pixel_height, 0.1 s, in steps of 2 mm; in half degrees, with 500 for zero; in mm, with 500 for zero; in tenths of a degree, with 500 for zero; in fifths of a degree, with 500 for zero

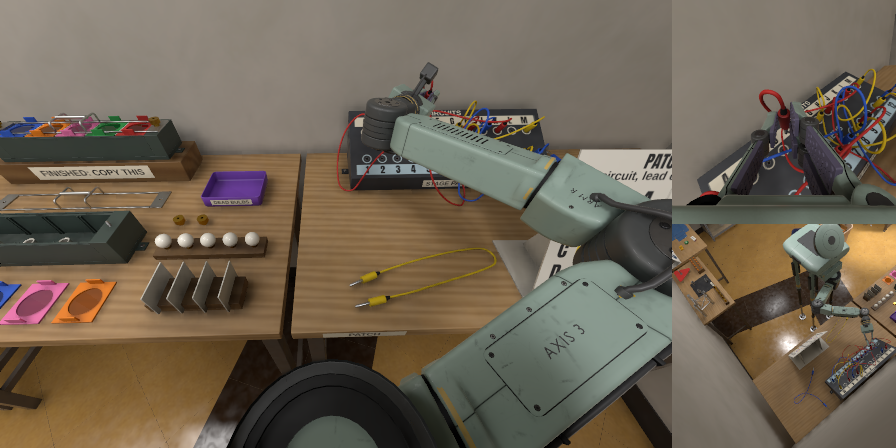R 211 240 629, 53 14 84, 77 33 -55, 15. Base. Head -2 47. Camera 1312, 0 73 68, 100 0 0

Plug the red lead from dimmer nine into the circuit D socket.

R423100530499500500486 B500500500
